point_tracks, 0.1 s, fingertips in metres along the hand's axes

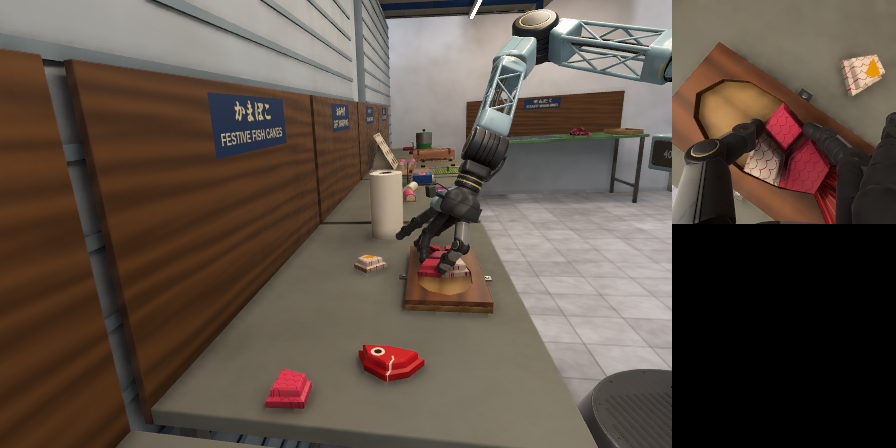R 230 81 934, -40 91 7, -34 -22 91, 51, tips 0 -38 177, 30 126 155, 0 36 179, -30 126 155. Base. Camera 1127, -7 -96 -26
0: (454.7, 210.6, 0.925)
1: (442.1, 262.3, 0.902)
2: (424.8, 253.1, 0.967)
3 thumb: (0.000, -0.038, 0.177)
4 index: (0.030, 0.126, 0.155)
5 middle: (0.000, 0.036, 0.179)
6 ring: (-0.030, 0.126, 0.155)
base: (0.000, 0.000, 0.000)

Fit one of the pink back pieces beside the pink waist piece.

0: (454.7, 210.4, 0.925)
1: (442.8, 262.4, 0.900)
2: (424.3, 252.6, 0.969)
3 thumb: (0.000, -0.046, 0.177)
4 index: (0.030, 0.127, 0.156)
5 middle: (0.000, 0.041, 0.179)
6 ring: (-0.030, 0.127, 0.156)
